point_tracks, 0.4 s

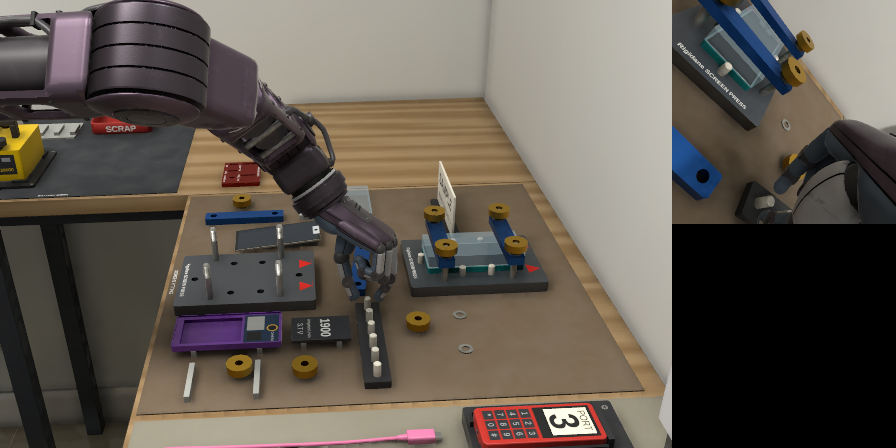R 36 78 911, -1 96 28, 99 5 -12, 8, tips 12 25 104, 13 54 105, 5 37 63, -9 34 56, -18 33 50. Base. Camera 537, -2 -88 -48
0: (368.1, 190.1, 0.878)
1: (353.9, 290.1, 0.913)
2: (377.7, 291.5, 0.910)
3: (0.012, 0.025, 0.104)
4: (0.013, 0.054, 0.105)
5: (0.005, 0.037, 0.063)
6: (-0.009, 0.034, 0.056)
7: (-0.018, 0.033, 0.050)
base: (0.000, 0.000, 0.000)

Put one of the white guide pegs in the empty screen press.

0: (368.1, 194.3, 0.880)
1: (355.5, 294.1, 0.915)
2: (376.3, 295.2, 0.912)
3: (0.012, 0.029, 0.104)
4: (0.013, 0.051, 0.105)
5: (0.005, 0.036, 0.063)
6: (-0.009, 0.033, 0.055)
7: (-0.018, 0.033, 0.051)
